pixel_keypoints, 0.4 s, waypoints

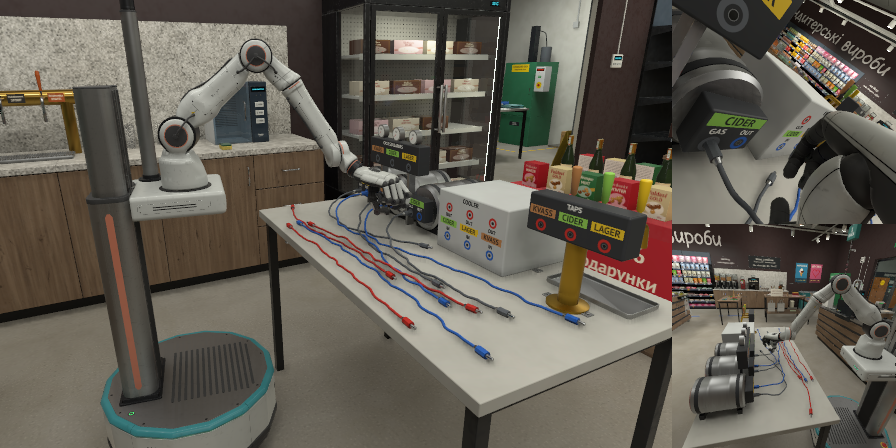R 201 -34 1567, 30 95 11, 84 -20 -51, 15, tips 24 41 155, 25 93 157, 9 62 105, -14 57 94, -30 56 85. Base. Camera 1362, -1 -95 -32

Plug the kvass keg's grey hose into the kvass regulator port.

R561449428565505407579499413t500500500i500500500m500500500r500500500l501500499 B500500500
